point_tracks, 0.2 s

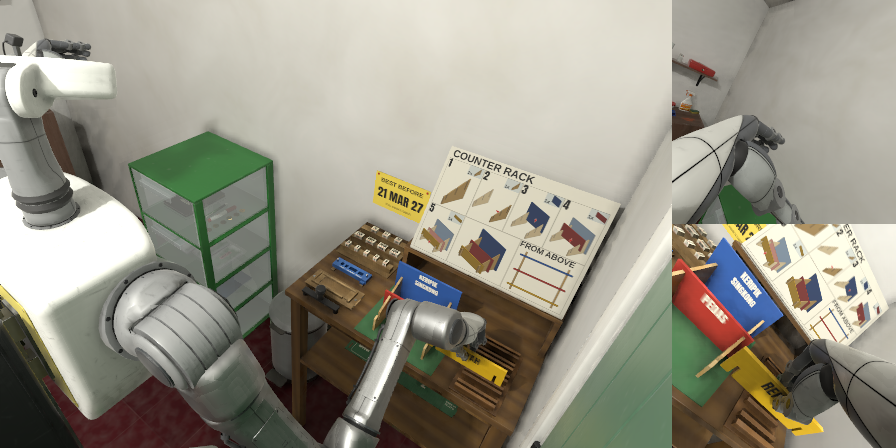R 299 294 1003, 26 81 52, 60 -56 57, 1, tips 17 41 134, 26 57 136, 7 58 135, -11 47 60. L -576 -378 1024, 73 -4 69, 51 70 -50, 104, tips 9 10 133, 25 -112 135, 6 -113 135, -11 -113 131. Base. Camera 947, 5 -79 -61
0: (459.6, 314.4, 0.940)
1: (463.4, 354.4, 0.997)
2: (467.4, 347.8, 1.009)
3: (0.017, 0.041, 0.134)
4: (0.026, 0.057, 0.136)
5: (0.007, 0.058, 0.135)
6: (-0.011, 0.047, 0.060)
10: (27.0, 49.7, 0.941)
11: (95.2, 75.7, 0.993)
12: (83.1, 48.2, 1.054)
13: (0.009, 0.010, 0.133)
14: (0.025, -0.112, 0.135)
15: (0.006, -0.113, 0.135)
16: (-0.011, -0.113, 0.131)
base: (0.000, 0.000, 0.000)

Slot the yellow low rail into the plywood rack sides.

0: (440.6, 300.3, 0.966)
1: (445.0, 340.4, 1.022)
2: (448.9, 334.3, 1.034)
3: (0.019, 0.056, 0.128)
4: (0.024, 0.049, 0.132)
5: (0.006, 0.051, 0.131)
10: (27.0, 49.8, 0.942)
11: (95.2, 75.8, 0.993)
12: (83.1, 48.3, 1.055)
